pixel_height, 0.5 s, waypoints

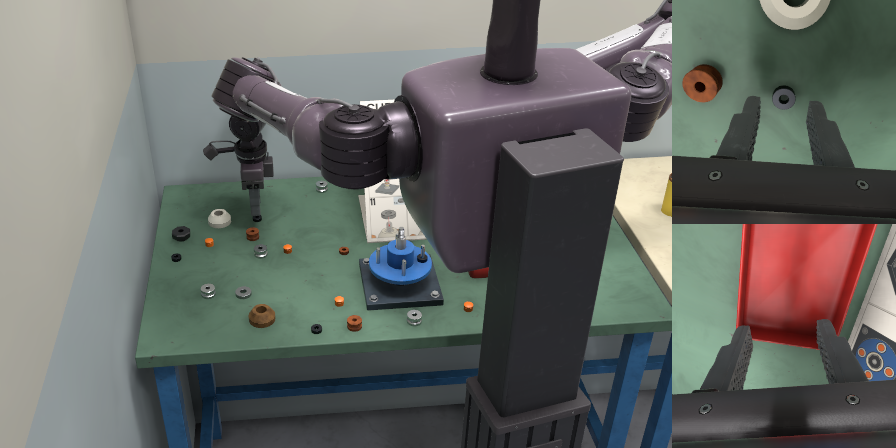R 356 935 1387, 0 100 0, -34 0 94, 51. L -199 1006 1559, 0 100 0, -8 0 100, 37. Base. Camera 1047, -1 56 83, 100 2 0

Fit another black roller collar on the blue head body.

R522216112500500500500 L256212019500500499500 B500500500
